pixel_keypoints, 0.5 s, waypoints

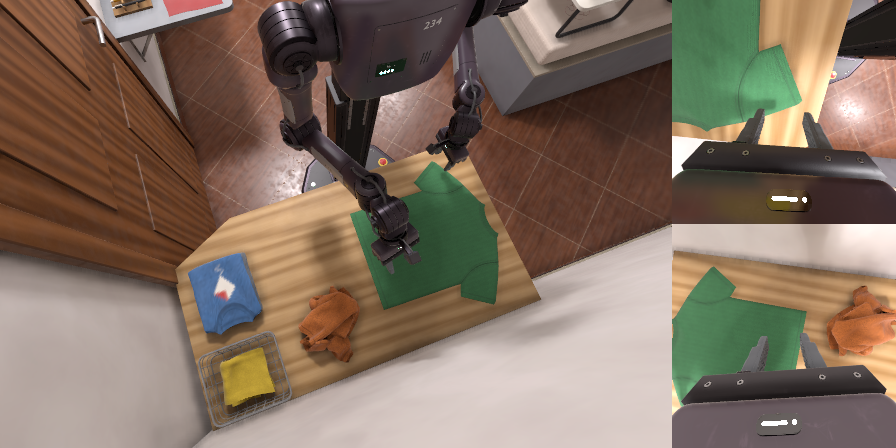R 167 103 946, 23 59 77, -83 53 -16, 45. L 352 -212 1174, 1 28 96, -37 -89 26, 55. Base. Camera 1159, 1 -26 -96

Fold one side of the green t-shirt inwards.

R557519500571547500552567500 L615376503598387503608417504 B500500500
